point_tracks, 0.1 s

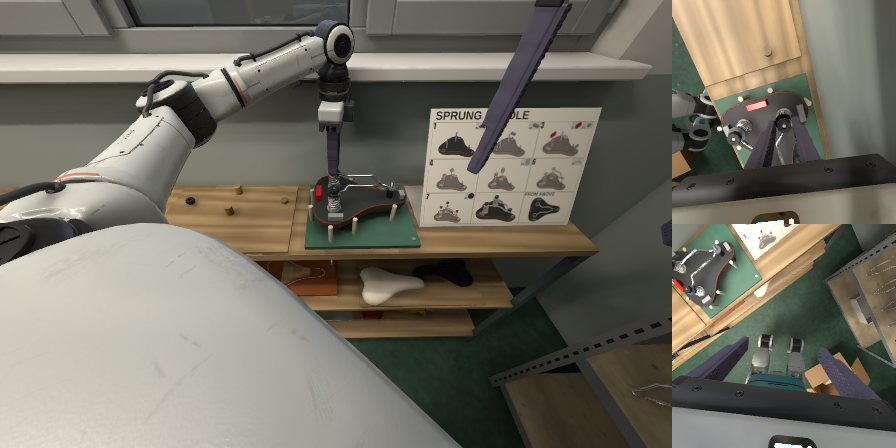R 194 -31 188, 0 69 73, 75 48 -46, 128. L -6 -158 604, -1 69 72, 12 -72 68, 30. Base. Camera 467, 0 -69 -73
0: (767.1, -30.1, 0.101)
1: (475.4, 155.3, 0.222)
2: (697.9, 229.7, 0.154)
10: (332.8, 118.5, 0.517)
11: (334.0, 159.4, 0.621)
12: (331.6, 169.4, 0.586)
base: (0.000, 0.000, 0.000)

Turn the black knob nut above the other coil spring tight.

0: (766.6, -30.3, 0.101)
1: (475.2, 155.2, 0.222)
2: (697.7, 229.5, 0.154)
10: (332.8, 118.5, 0.517)
11: (333.3, 162.0, 0.611)
12: (332.5, 166.5, 0.596)
